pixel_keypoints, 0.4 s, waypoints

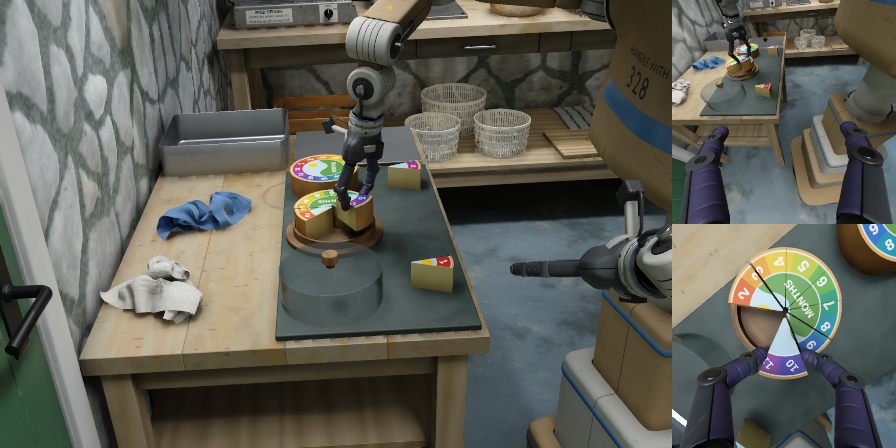R 35 -49 1354, -11 81 57, 60 -41 69, 36, tips 0 -27 146, 0 26 146. L 289 49 850, -8 5 100, 100 -5 8, 126, tips 0 75 146, 0 -74 147. Base. Camera 707, -4 -88 -47

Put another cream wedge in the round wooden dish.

R524387509506480507525461510t500498500i500502500 L792562500802556500683566500 B500500500
